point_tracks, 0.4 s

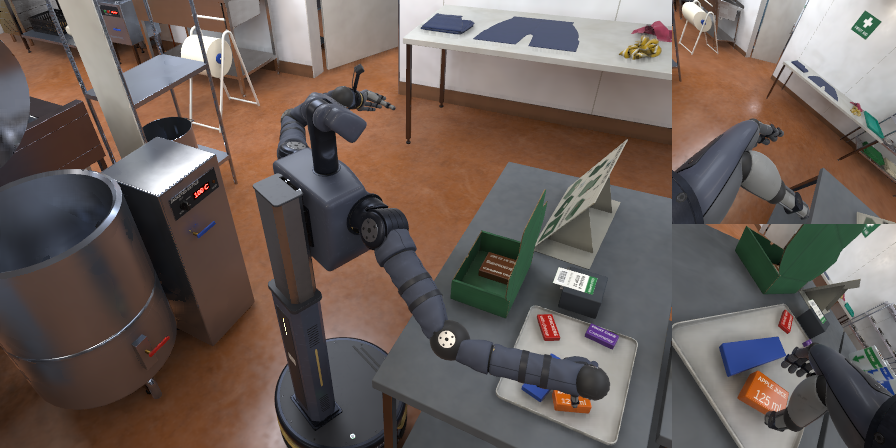R 599 416 1329, 23 74 63, 18 -67 72, 68, tips 15 5 125, 21 88 125, 4 88 125, -13 89 122, -27 88 110. L 182 -428 1858, 91 22 34, 21 44 -87, 96, tips 15 12 123, 21 -106 124, 4 -106 125, -13 -107 122, -28 -104 102. Base. Camera 2104, -8 -77 -63
0: (573.3, 359.6, 1.253)
1: (573.5, 402.8, 1.297)
2: (568.3, 371.6, 1.360)
3: (0.015, 0.005, 0.125)
4: (0.021, 0.088, 0.125)
5: (0.004, 0.088, 0.125)
6: (-0.013, 0.089, 0.122)
7: (-0.027, 0.088, 0.110)
10: (355.8, 92.1, 1.818)
11: (391.2, 106.6, 1.808)
12: (381.5, 98.6, 1.909)
13: (0.015, 0.012, 0.123)
14: (0.021, -0.106, 0.124)
15: (0.004, -0.106, 0.125)
16: (-0.013, -0.107, 0.122)
17: (-0.028, -0.104, 0.102)
base: (0.000, 0.000, 0.000)

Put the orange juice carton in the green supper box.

0: (574.2, 360.4, 1.252)
1: (575.4, 403.8, 1.294)
2: (568.6, 372.8, 1.359)
4: (0.021, 0.088, 0.126)
7: (-0.027, 0.090, 0.108)
10: (355.7, 92.1, 1.818)
11: (391.1, 106.6, 1.808)
12: (381.4, 98.6, 1.909)
